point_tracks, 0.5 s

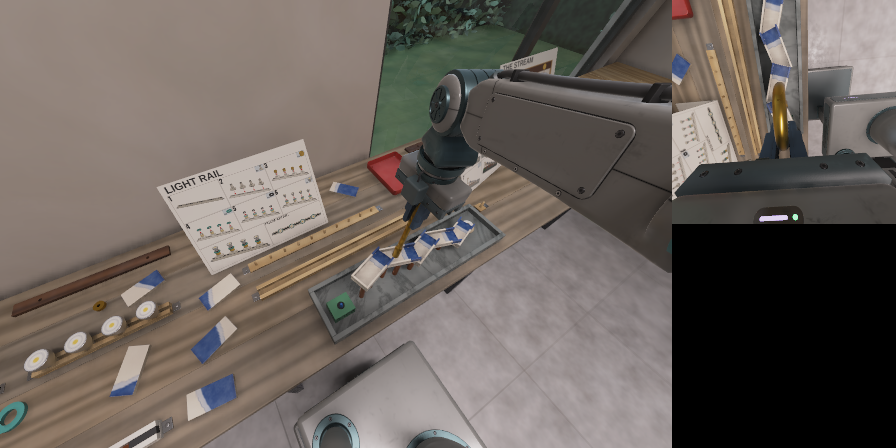R 148 -9 465, -4 60 80, 49 71 -50, 12. Base. Head 60 54. Camera 718, 0 -58 -81
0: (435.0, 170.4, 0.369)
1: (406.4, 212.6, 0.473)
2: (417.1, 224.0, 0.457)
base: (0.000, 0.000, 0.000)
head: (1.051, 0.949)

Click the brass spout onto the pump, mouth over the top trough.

0: (435.6, 170.1, 0.369)
1: (408.7, 214.4, 0.470)
2: (415.5, 221.7, 0.460)
base: (-0.031, 0.000, 0.001)
